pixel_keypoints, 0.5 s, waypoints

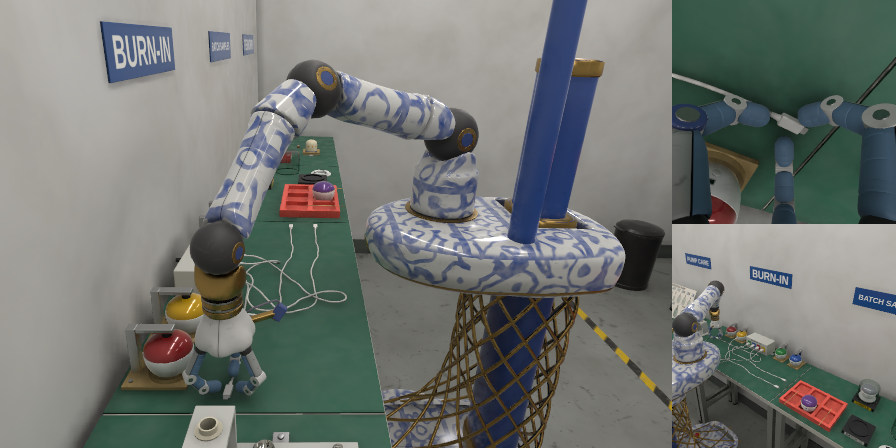R -172 262 742, -2 91 42, -1 42 -91, 29, tips 0 -22 133, 19 11 132, -19 11 132. Base. Camera 535, 4 -93 -37

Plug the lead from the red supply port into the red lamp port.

R389658506397733502391763508t500500500i500500500m500500500 B500500500
